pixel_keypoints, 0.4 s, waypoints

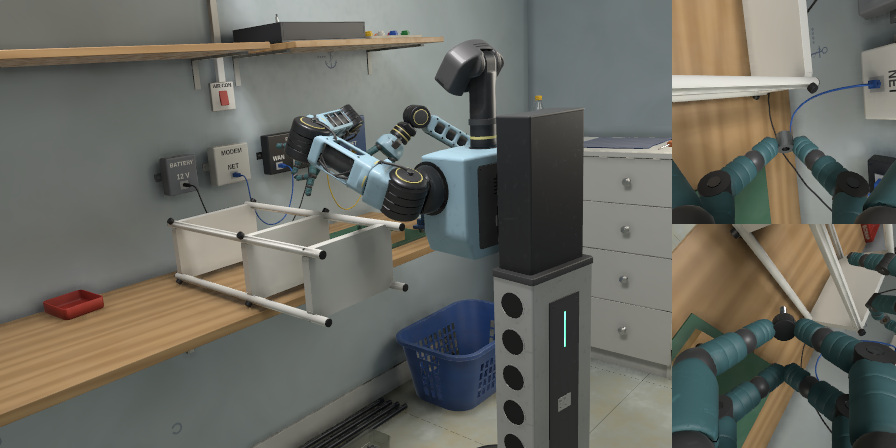R 90 -144 1835, -65 76 2, -75 -65 -12, 12, tips 19 -14 130, 19 14 131, -19 6 128, -19 -6 128. L -120 -148 1829, -69 63 35, -48 -77 42, 112, tips 19 92 115, 19 -92 115, -19 -11 131, -19 14 133. Base. Camera 1346, -8 -97 -23

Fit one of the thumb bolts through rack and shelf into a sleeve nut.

R557378499532428499527421500t500512495i500481492m500490495r500509495 L486380500448398500468448500t500500500i500500500m500510496r500492497 B493550625
